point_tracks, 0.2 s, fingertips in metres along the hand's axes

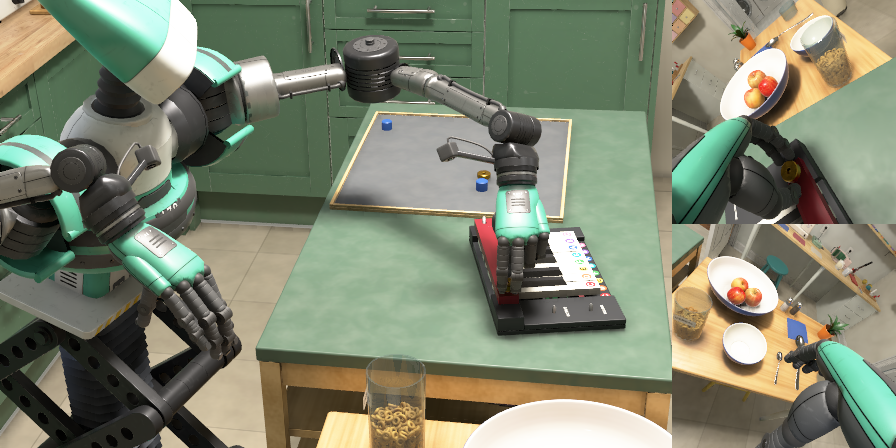R -176 121 1299, 5 89 46, 89 17 -42, 96, tips 15 -12 123, 21 106 124, 4 106 125, -13 107 122, -28 104 102. L 256 80 1664, 5 88 47, 5 -47 88, 28, tips 15 -26 124, 25 -68 125, 6 -69 126, -10 -43 56, -22 -42 51. Base. Camera 915, -4 -89 -46
0: (171.6, 236.3, 1.244)
1: (142.9, 317.1, 1.323)
2: (226.3, 337.6, 1.274)
3 thumb: (0.015, -0.012, 0.123)
4 index: (0.021, 0.106, 0.124)
5 middle: (0.004, 0.106, 0.125)
6 ring: (-0.013, 0.107, 0.122)
7 little: (-0.028, 0.104, 0.102)
10: (508.9, 204.7, 1.608)
11: (505.3, 268.2, 1.685)
12: (508.2, 284.7, 1.643)
13 thumb: (0.015, -0.026, 0.124)
14 index: (0.025, -0.068, 0.125)
15 middle: (0.006, -0.069, 0.126)
16 ring: (-0.010, -0.043, 0.056)
17 little: (-0.022, -0.042, 0.051)
base: (0.000, 0.000, 0.000)

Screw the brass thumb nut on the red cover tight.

0: (171.6, 236.9, 1.243)
1: (142.9, 317.7, 1.323)
2: (226.3, 338.2, 1.274)
10: (508.6, 203.9, 1.607)
11: (499.8, 268.5, 1.683)
12: (513.6, 283.7, 1.641)
13 thumb: (0.015, -0.025, 0.124)
14 index: (0.025, -0.069, 0.125)
15 middle: (0.006, -0.069, 0.125)
16 ring: (-0.010, -0.042, 0.059)
17 little: (-0.022, -0.041, 0.053)
